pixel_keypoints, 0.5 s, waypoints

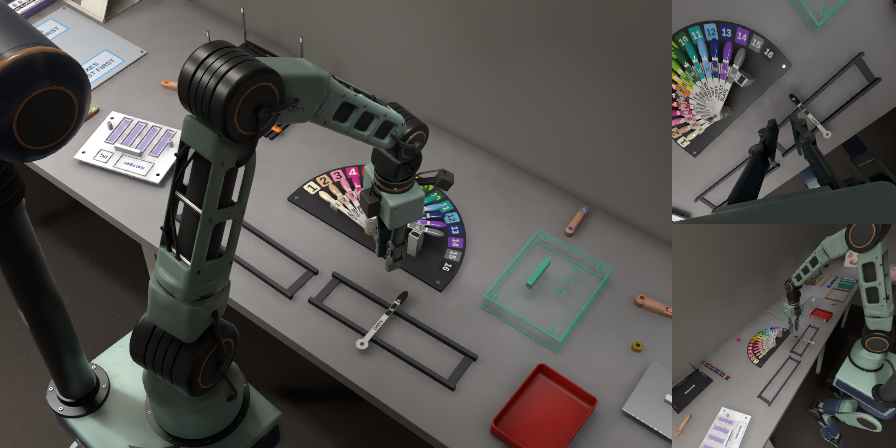R 88 49 1441, 0 65 76, 42 69 -58, 23. Base. Camera 1238, 0 -65 -76

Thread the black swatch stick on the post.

R549521481536578481555601484 B500500500
